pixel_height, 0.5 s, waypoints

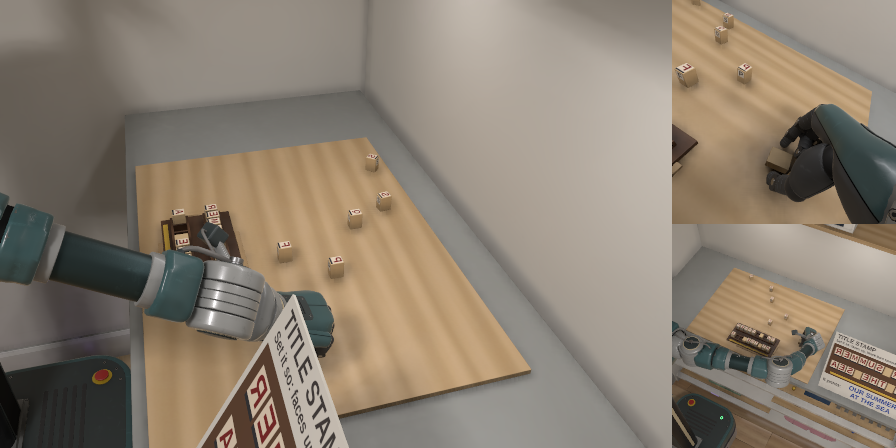R -53 613 591, -16 94 31, 89 1 45, 21, tips 15 21 125, 15 72 125, 6 43 74, -10 40 66, -22 39 60. Base. Camera 643, 1 58 82, 100 -1 0

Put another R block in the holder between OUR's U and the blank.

R290339028500501500499t500500500i500500500m500500500r500500500l500500500 B500499500
